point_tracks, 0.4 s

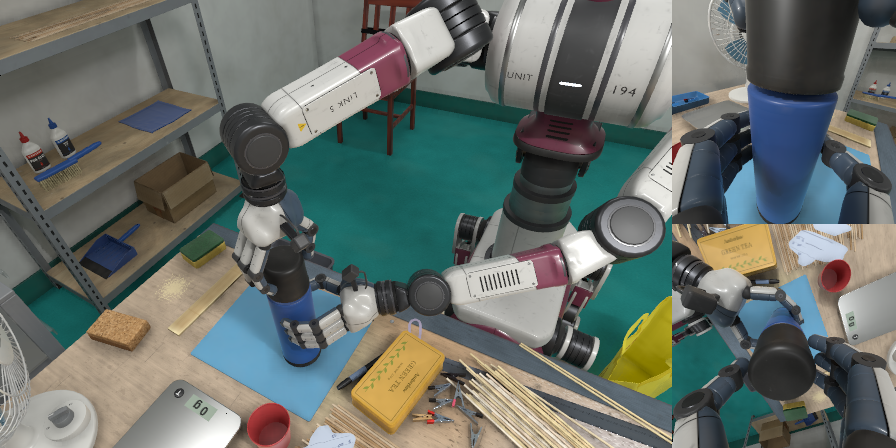R -86 68 688, 7 75 66, -77 46 -44, 74, tips 0 -49 144, 23 36 146, 0 43 146, -23 36 146. L -71 155 763, -97 17 14, 0 -66 75, 66, tips 0 45 144, 23 -39 147, 0 -39 146, -23 -39 147. Camera 749, -7 -75 -66
0: (268.5, 207.9, 0.609)
1: (305.0, 251.4, 0.708)
2: (256.3, 280.9, 0.667)
3: (0.000, -0.049, 0.144)
4: (0.023, 0.036, 0.146)
5: (0.000, 0.043, 0.146)
6: (-0.023, 0.036, 0.146)
10: (361.5, 300.2, 0.745)
11: (296.7, 291.0, 0.795)
12: (293.5, 330.5, 0.731)
13: (0.000, 0.045, 0.144)
14: (0.023, -0.039, 0.147)
15: (0.000, -0.039, 0.146)
16: (-0.023, -0.039, 0.147)

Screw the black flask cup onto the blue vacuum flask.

0: (269.6, 208.2, 0.609)
1: (296.4, 245.7, 0.721)
2: (266.9, 287.8, 0.656)
3: (0.000, -0.049, 0.145)
4: (0.023, 0.047, 0.146)
5: (0.000, 0.047, 0.146)
6: (-0.023, 0.047, 0.146)
10: (361.2, 300.2, 0.746)
11: (296.1, 294.3, 0.790)
12: (293.7, 327.2, 0.736)
13: (0.000, 0.020, 0.141)
14: (0.023, -0.023, 0.144)
15: (0.000, -0.025, 0.144)
16: (-0.023, -0.024, 0.144)
